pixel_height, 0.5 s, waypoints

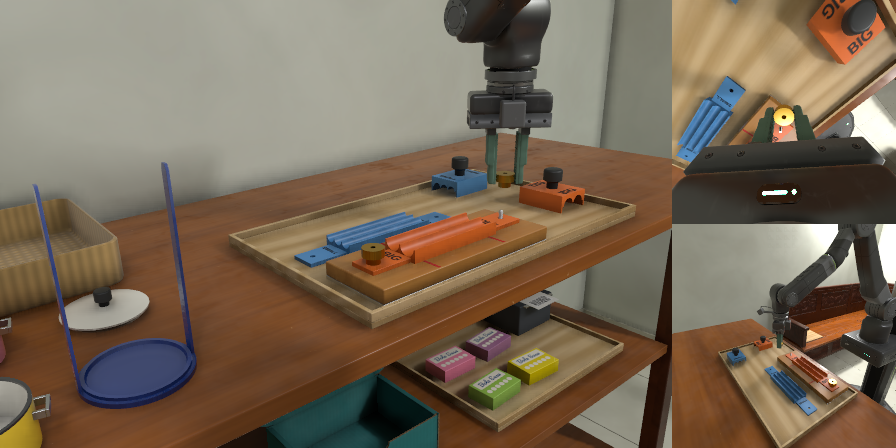R 239 235 855, 0 100 1, 99 0 -11, 27. Camera 322, -1 33 94, 100 4 0

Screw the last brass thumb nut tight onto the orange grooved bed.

R501184087500450500474
